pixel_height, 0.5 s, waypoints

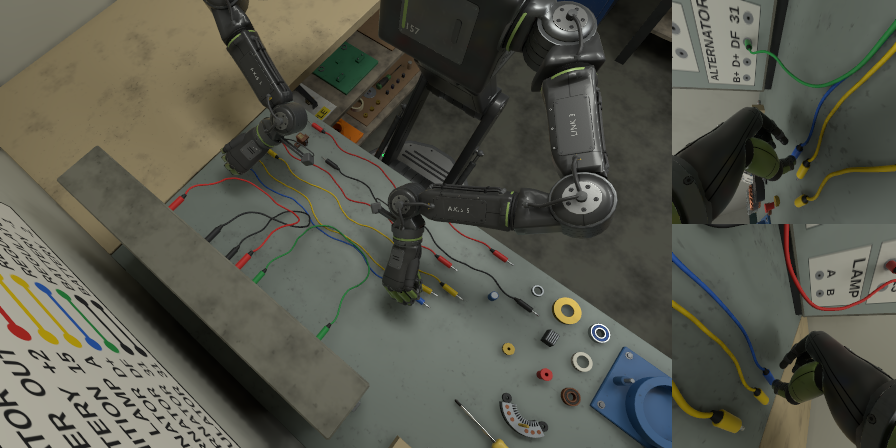R -292 891 533, -50 76 40, -63 -1 -77, 10, tips 15 29 124, 15 64 125, 6 43 74, -10 40 66, -21 39 60. L 129 893 186, 49 77 -41, 64 1 77, 10, tips 15 -29 124, 15 -64 126, 7 -44 74, -10 -40 67, -21 -39 59. Base. Camera 922, -4 93 37, 100 5 0

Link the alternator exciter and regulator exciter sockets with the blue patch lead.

R239164008500500500500t500500500i500500500m500500499r500500500l501500500 L412296009500500500501t500500501i500500500m500500499r500500500l500500500 B500500500
